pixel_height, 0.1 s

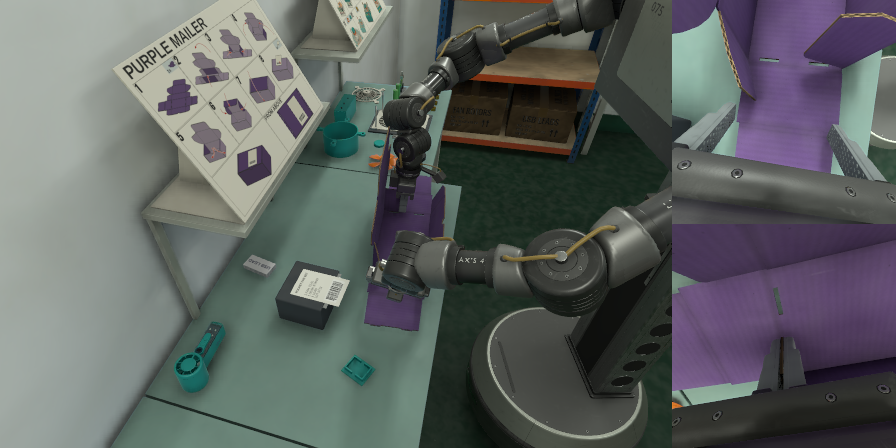R 146 819 947, -6 100 1, -18 0 -98, 2. L 96 803 651, 0 85 53, 95 17 -28, 108. Base. Camera 841, -4 68 73, 100 5 0

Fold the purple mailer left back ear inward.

R403210008499499497501 L390283029496492483500 B500500500
